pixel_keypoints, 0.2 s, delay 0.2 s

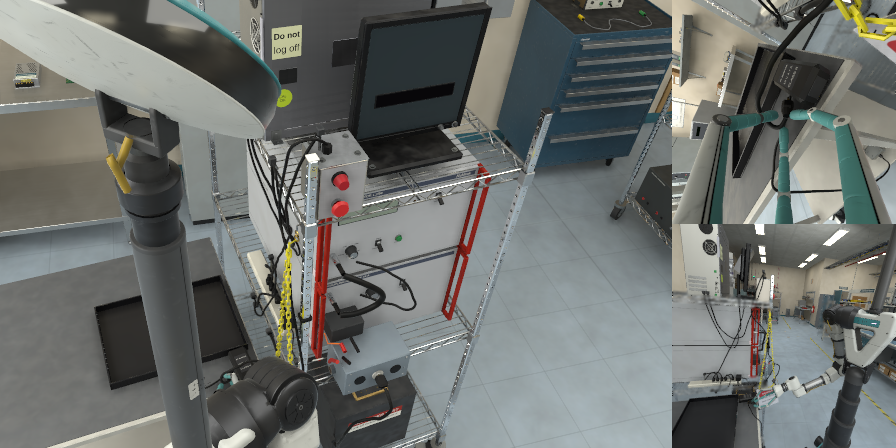R -307 446 1835, -43 -27 86, 2 95 31, 22, tips 0 -17 199, 15 9 200, -15 9 199. Base. Camera 1608, 6 -74 -67

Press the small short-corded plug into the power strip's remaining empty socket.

R401764499392721502394744502t500500500i500500500m500500500 B500500500
